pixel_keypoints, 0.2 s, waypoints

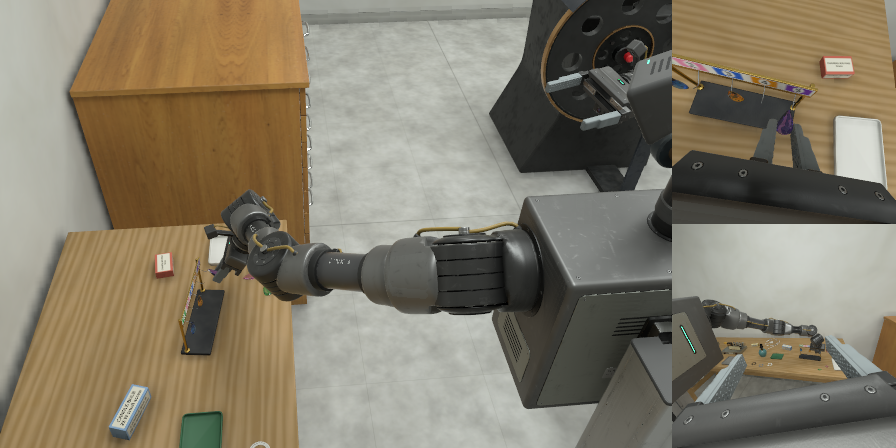R 448 -229 1178, -94 27 -20, -33 -72 61, 110. L -284 120 1497, -54 62 57, 3 -66 75, 21. Camera 1184, 1 -75 -67

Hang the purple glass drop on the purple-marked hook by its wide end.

R784300500751352499712292499 L405528504384564502381579505
